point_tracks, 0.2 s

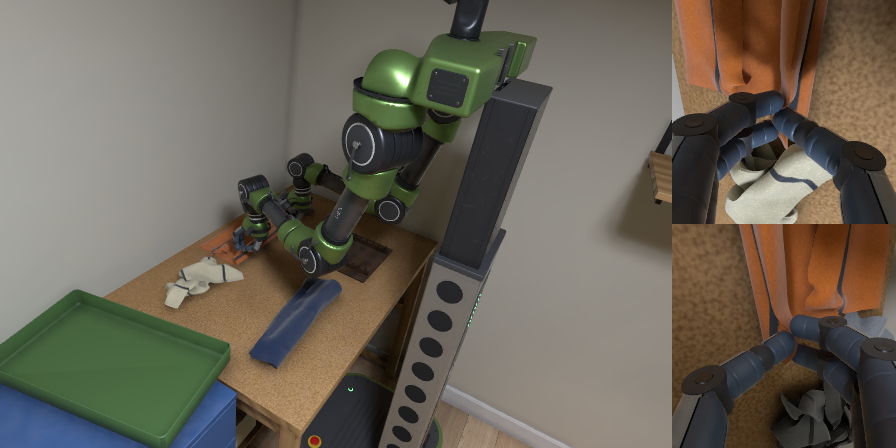R -186 -20 1655, -52 57 64, -69 -72 7, 0, tips 0 -1 143, 12 13 145, -12 12 145. L -304 77 1471, -49 59 64, 71 69 -9, 0, tips 0 1 144, 12 -9 147, -12 -10 145. Base. Camera 939, 13 -84 -52
0: (300.0, 198.1, 1.579)
1: (286.5, 219.6, 1.655)
2: (282.8, 215.8, 1.656)
3: (0.000, -0.001, 0.143)
4: (0.012, 0.013, 0.145)
5: (-0.012, 0.012, 0.145)
10: (256.2, 224.8, 1.395)
11: (244.4, 248.6, 1.470)
12: (240.2, 244.4, 1.472)
13: (0.000, 0.001, 0.144)
14: (0.012, -0.009, 0.147)
15: (-0.012, -0.010, 0.145)
base: (0.000, 0.000, 0.000)

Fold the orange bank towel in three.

0: (294.5, 194.3, 1.585)
1: (281.1, 215.9, 1.661)
2: (277.4, 212.0, 1.662)
3: (0.000, 0.017, 0.133)
4: (0.012, -0.002, 0.139)
5: (-0.012, -0.003, 0.139)
10: (249.8, 220.0, 1.401)
11: (238.6, 244.2, 1.476)
12: (234.3, 240.0, 1.478)
13: (0.000, -0.018, 0.132)
14: (0.012, 0.011, 0.137)
15: (-0.012, 0.004, 0.139)
